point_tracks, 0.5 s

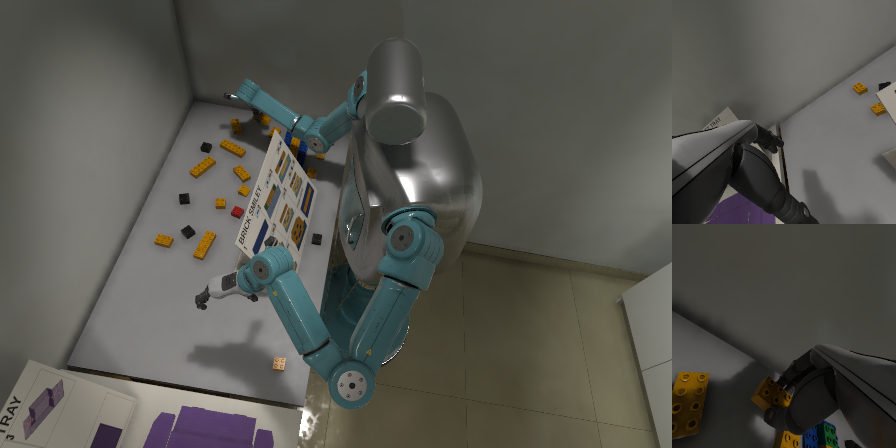R -282 -410 1644, -11 55 83, 39 -75 54, 26, tips 15 24 125, 21 64 126, 4 65 125. L -256 182 1037, -10 54 83, 99 -5 16, 96, tips 15 12 123, 21 -106 124, 4 -106 125. Base. Camera 1232, 11 -55 -83
0: (259.7, 89.8, 1.545)
1: (257.8, 118.9, 1.632)
2: (263.6, 111.4, 1.657)
3: (0.015, 0.024, 0.125)
4: (0.021, 0.064, 0.126)
5: (0.004, 0.065, 0.125)
10: (222.5, 276.8, 0.937)
11: (252.7, 297.1, 1.046)
12: (203.1, 300.7, 1.028)
13: (0.015, 0.012, 0.123)
14: (0.021, -0.106, 0.124)
15: (0.004, -0.106, 0.125)
base: (0.000, 0.000, 0.000)

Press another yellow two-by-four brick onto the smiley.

0: (267.9, 90.3, 1.536)
1: (268.1, 118.6, 1.627)
2: (268.9, 112.8, 1.644)
3: (0.017, 0.042, 0.120)
4: (0.020, 0.050, 0.122)
5: (0.004, 0.060, 0.124)
10: (222.6, 276.9, 0.937)
11: (252.8, 297.2, 1.046)
12: (203.1, 300.8, 1.028)
